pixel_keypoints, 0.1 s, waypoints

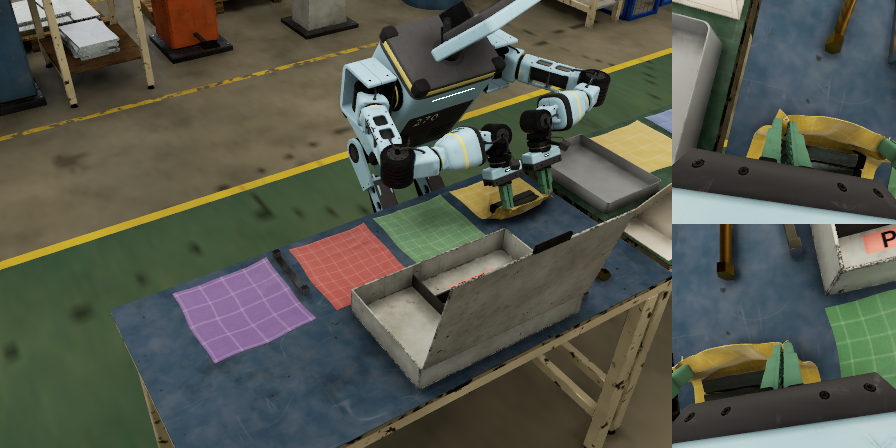R 504 -57 2052, 24 94 26, -85 33 -40, 3. L 634 -106 2115, 23 94 25, -86 31 -40, 8. Base. Camera 1272, -1 -80 -61

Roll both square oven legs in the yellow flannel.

R657407509669464503665467505 L696386509702444505707441503 B500500500
